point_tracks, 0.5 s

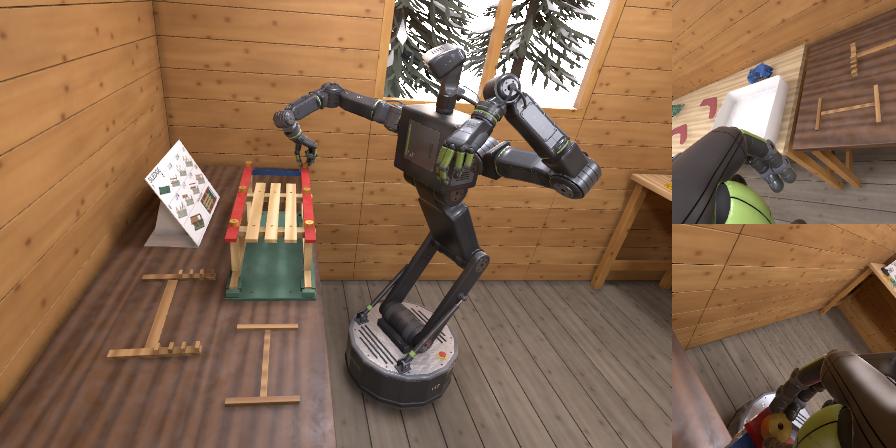R -131 -256 1706, -7 87 48, 84 -22 51, 19, tips 15 30 124, 23 63 125, 6 65 125, -10 40 64, -21 39 57. L 275 -115 977, -8 88 48, 77 -25 59, 33, tips 16 -23 124, 24 -71 126, 7 -71 125, -10 -40 66, -21 -39 60. Base. Camera 831, 7 -87 -48
0: (304.6, 133.5, 1.648)
1: (299.6, 162.3, 1.696)
2: (307.8, 160.9, 1.716)
3: (0.015, 0.030, 0.124)
4: (0.023, 0.063, 0.125)
5: (0.006, 0.065, 0.125)
6: (-0.010, 0.040, 0.064)
7: (-0.021, 0.039, 0.057)
10: (461.2, 125.1, 0.920)
11: (456.5, 172.8, 0.992)
12: (443.2, 176.8, 0.961)
13: (0.016, -0.023, 0.124)
14: (0.024, -0.071, 0.126)
15: (0.007, -0.071, 0.125)
16: (-0.010, -0.040, 0.066)
17: (-0.021, -0.039, 0.060)
base: (0.000, 0.000, 0.000)

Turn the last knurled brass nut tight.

0: (305.0, 133.7, 1.649)
1: (301.4, 161.2, 1.711)
2: (306.4, 162.5, 1.702)
3: (0.016, 0.040, 0.121)
4: (0.022, 0.058, 0.124)
5: (0.006, 0.059, 0.123)
6: (-0.010, 0.040, 0.059)
7: (-0.021, 0.040, 0.053)
10: (461.3, 124.9, 0.920)
11: (456.6, 172.7, 0.993)
12: (443.3, 176.7, 0.962)
13: (0.016, -0.023, 0.125)
14: (0.024, -0.071, 0.125)
15: (0.006, -0.071, 0.126)
16: (-0.010, -0.041, 0.065)
17: (-0.021, -0.039, 0.059)
